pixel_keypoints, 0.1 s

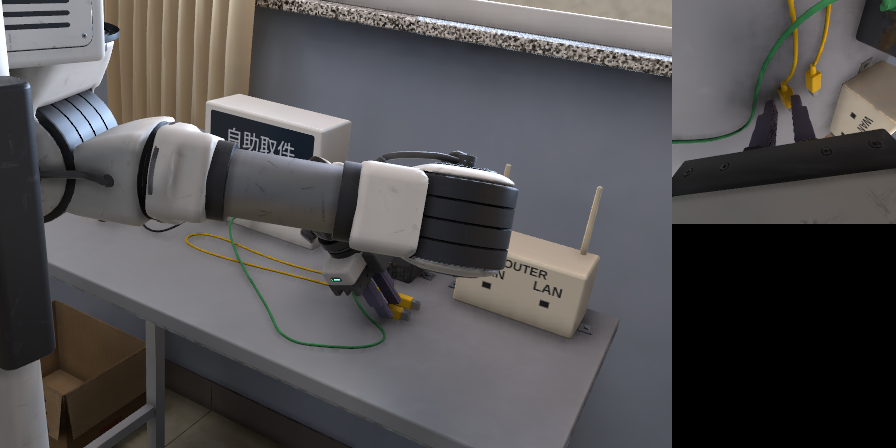R 77 118 1035, 47 74 47, 46 -66 59, 18. Camera 531, 10 -92 -39

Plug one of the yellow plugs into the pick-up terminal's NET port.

R514532505
